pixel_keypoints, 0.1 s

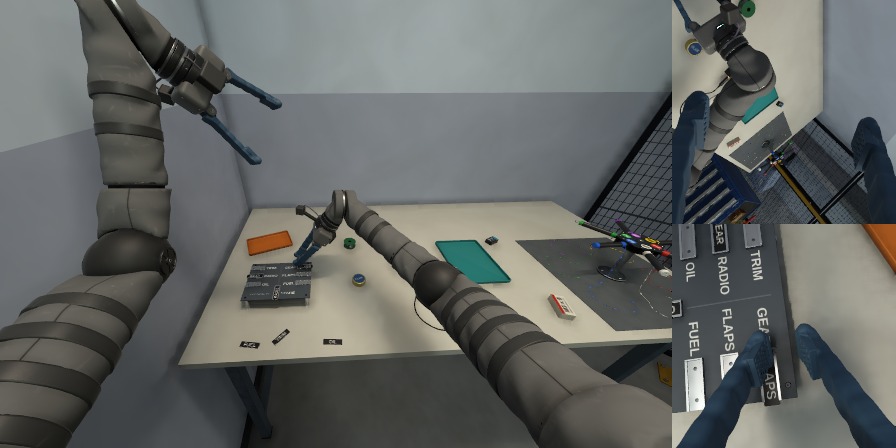R -124 115 786, -58 69 43, -6 -56 83, 21. L -155 -201 506, 57 31 76, 26 -95 19, 124. Camera 596, 0 -83 -56

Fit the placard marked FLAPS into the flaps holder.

R483516504 L374299500
